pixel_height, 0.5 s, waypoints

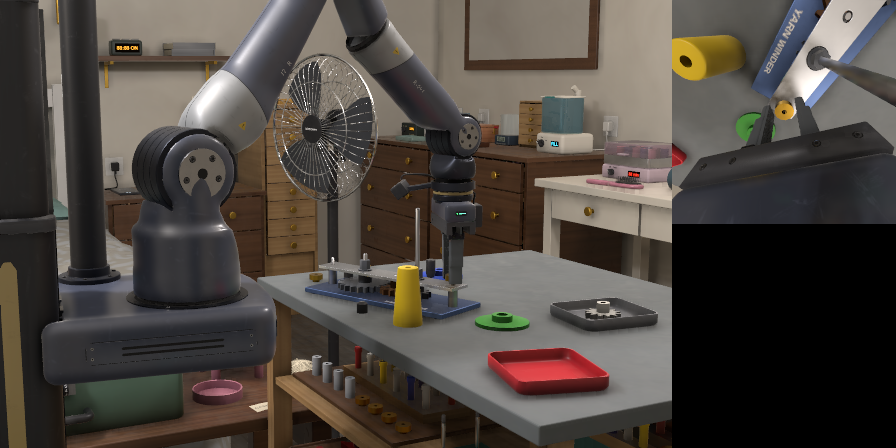R 186 324 1535, 0 100 0, -11 0 99, 33. Base. Camera 389, 0 16 99, 100 1 0

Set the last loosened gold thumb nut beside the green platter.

R451273065501630500500 B500500500
